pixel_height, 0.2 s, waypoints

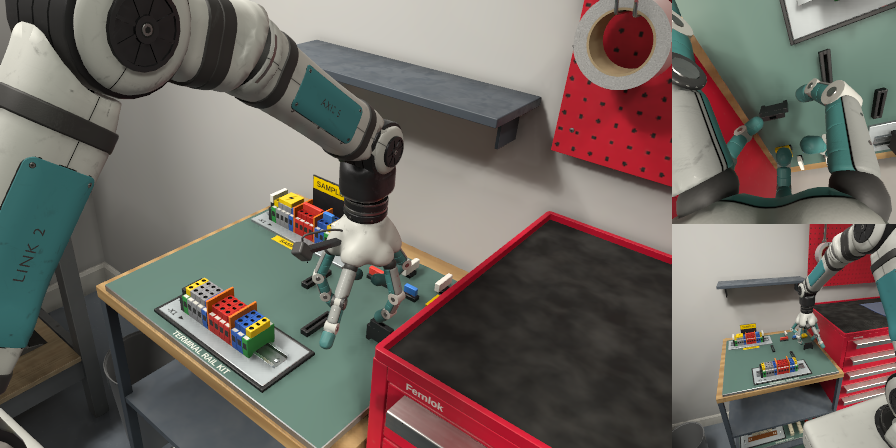R 52 558 727, 0 100 -1, 40 1 92, 102, tips 0 -123 124, 34 -11 147, 16 22 108, -16 22 108, -35 -11 147. Base. Camera 650, 1 50 86, 100 -3 0

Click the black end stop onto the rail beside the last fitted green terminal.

R386307078501539500499t500501501i500500500m500500500r500500500l500500500 B500500500
